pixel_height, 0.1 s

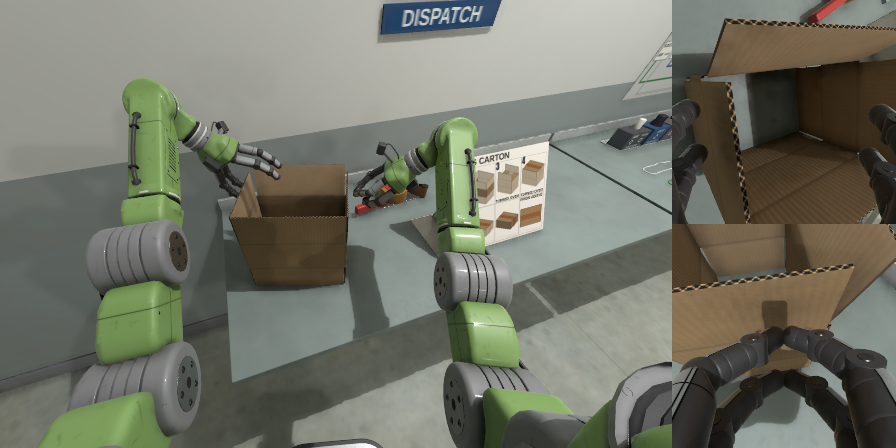R 71 458 550, -71 70 10, 15 1 99, 0, tips 18 -6 147, 18 7 147, -18 6 147, -18 -7 147. L -202 410 552, 56 81 16, 83 -55 -12, 120, tips 19 68 146, 18 -68 147, -18 -68 147, -18 68 147. Base. Camera 695, 0 72 70, 100 0 0

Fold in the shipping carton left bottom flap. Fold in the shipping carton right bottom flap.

R351192245502500505500t500503498i500494498m500496498r500505498 L263179286500500500500t500500500i500500500m500500500r500500500 B500500500
